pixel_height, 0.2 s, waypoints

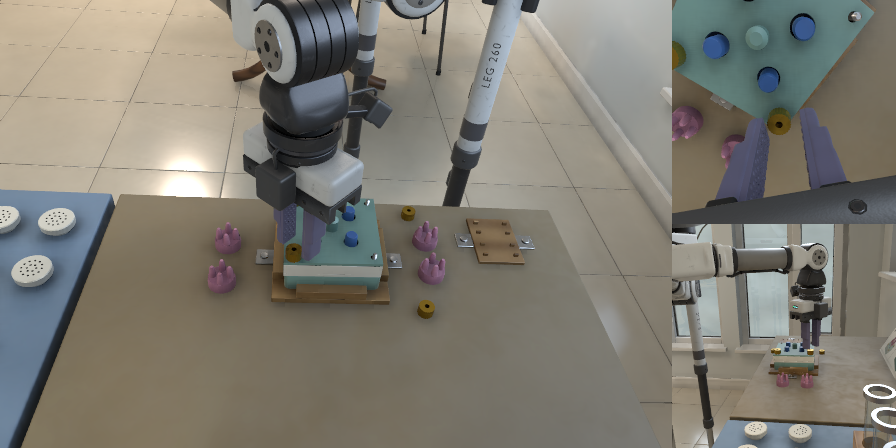R -7 405 396, 1 100 0, 77 0 -64, 25. Base. Camera 489, 6 69 72, 100 -8 0

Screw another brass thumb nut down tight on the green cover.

R358240095499413499503 B500500500
